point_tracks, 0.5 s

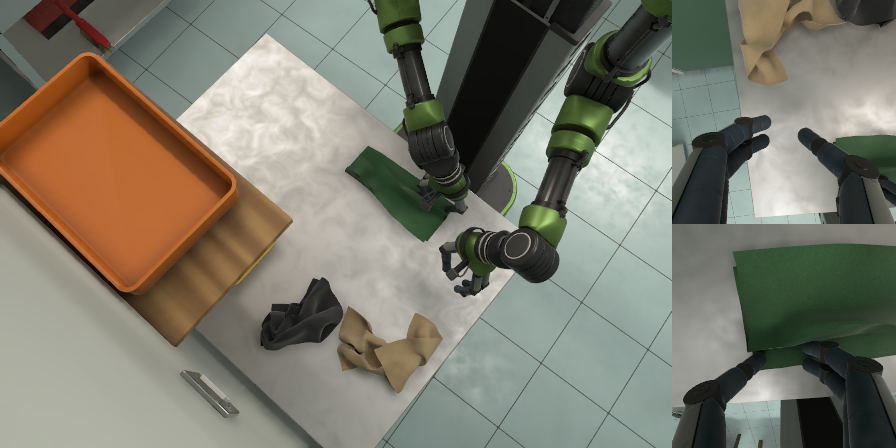R 241 -55 1375, -1 27 96, -77 -62 17, 38, tips 0 -28 145, 12 27 146, -12 27 146. L 244 106 1207, -17 47 86, -61 -74 28, 29, tips 0 24 146, 12 -22 147, -12 -23 146. Base. Camera 2141, 0 -28 -96
0: (448.6, 181.5, 1.259)
1: (448.5, 206.8, 1.370)
2: (428.5, 191.6, 1.379)
3: (0.000, -0.028, 0.145)
4: (0.012, 0.027, 0.146)
5: (-0.012, 0.027, 0.146)
10: (476.9, 249.7, 1.103)
11: (446.6, 265.9, 1.214)
12: (462.6, 284.4, 1.200)
13: (0.000, 0.024, 0.146)
14: (0.012, -0.022, 0.147)
15: (-0.012, -0.023, 0.146)
base: (0.000, 0.000, 0.000)

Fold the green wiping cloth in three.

0: (445.9, 179.7, 1.263)
1: (443.2, 202.8, 1.375)
2: (428.4, 191.5, 1.382)
3: (0.000, -0.020, 0.145)
4: (0.012, 0.019, 0.146)
5: (-0.012, 0.019, 0.146)
10: (476.9, 249.9, 1.103)
11: (446.6, 266.1, 1.214)
12: (462.6, 284.6, 1.200)
13: (0.000, 0.024, 0.145)
14: (0.012, -0.023, 0.147)
15: (-0.012, -0.023, 0.147)
